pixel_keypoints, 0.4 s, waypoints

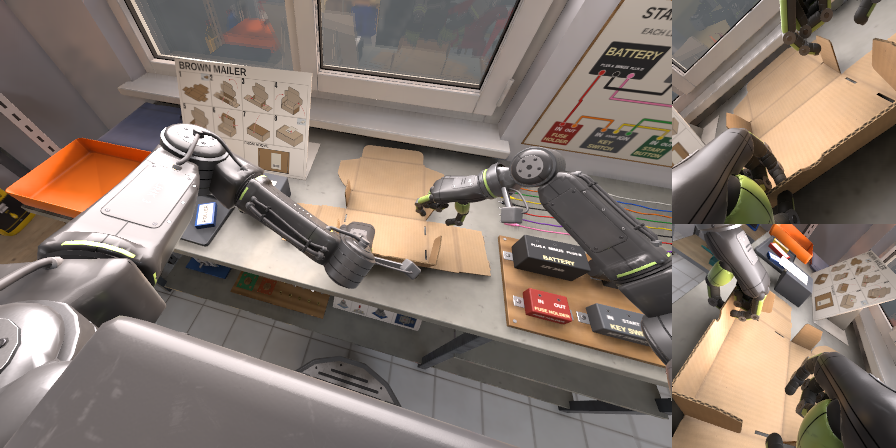R 239 -12 615, -1 56 83, -90 -36 23, 28, tips 16 18 113, 15 78 116, 6 44 74, -10 40 65, -21 39 59. L 63 72 627, 3 50 87, -21 85 -48, 0, tips 18 -35 105, 20 -51 105, 6 -44 72, -10 -40 64, -21 -39 57. Base. Head 16 54. Camera 594, 0 -58 -81

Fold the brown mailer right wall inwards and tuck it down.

R650462444629516459613500463t499498497i500499493m500500501r500500501l500500501 L529506499524547499525536499t501486493i502512493m500500495r500500496l501499497 B500500500
